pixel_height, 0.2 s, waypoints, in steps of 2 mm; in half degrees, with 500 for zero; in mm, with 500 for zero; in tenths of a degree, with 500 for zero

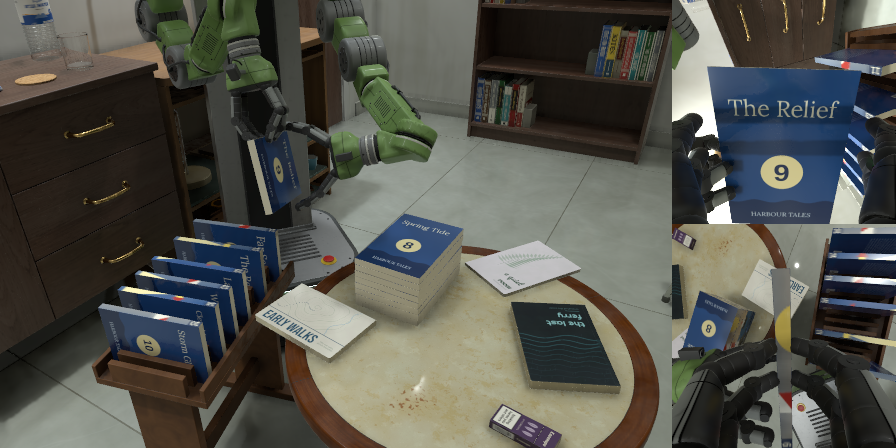R -150 366 1009, 18 94 -29, -97 22 13, 8, tips 18 -12 145, 18 12 146, -18 12 146, -18 -12 145. L -106 443 1043, -97 23 13, 18 94 -30, 126, tips 18 83 141, 18 -83 141, -18 -83 141, -18 83 141. Base. Camera 1150, -2 49 87, 100 4 0

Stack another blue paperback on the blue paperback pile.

R264135392500500500492t500520489i500468481m500468481r500531482 L285166352500499500500t500496502i500503502m500503502r500497502 B500500500
